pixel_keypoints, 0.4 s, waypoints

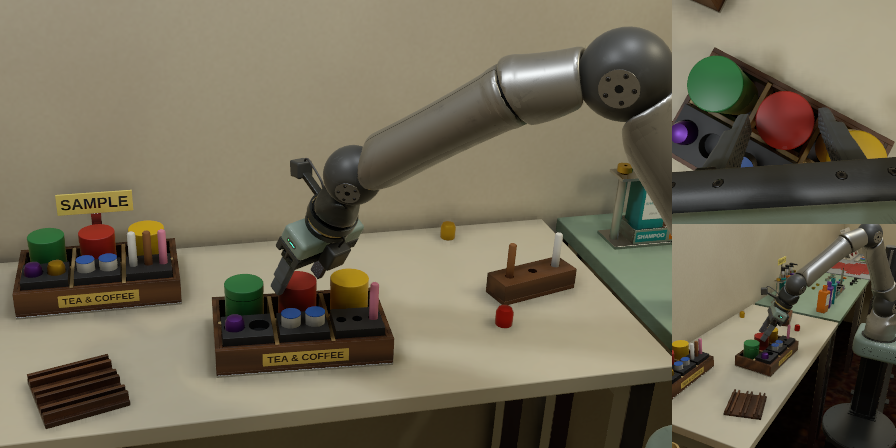R -53 77 1346, -34 62 71, 75 -28 60, 65. Camera 1573, 2 -90 -44

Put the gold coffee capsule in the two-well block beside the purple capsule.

R509441517468534520502518509
